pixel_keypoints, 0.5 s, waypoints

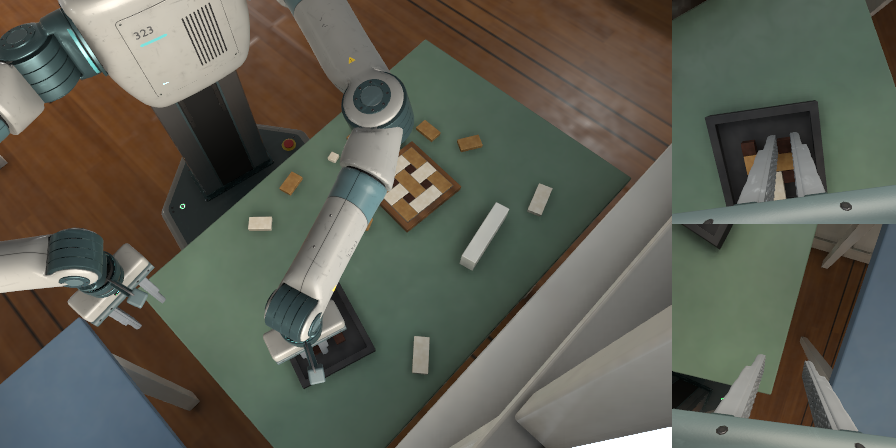R -352 157 1050, 9 42 90, -63 73 -28, 51. L -39 238 1069, 9 42 90, -89 45 -12, 18. Base. Camera 1096, -8 -42 -90

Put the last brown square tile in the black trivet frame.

R282594500 L471666507472694507487682506 B500500500
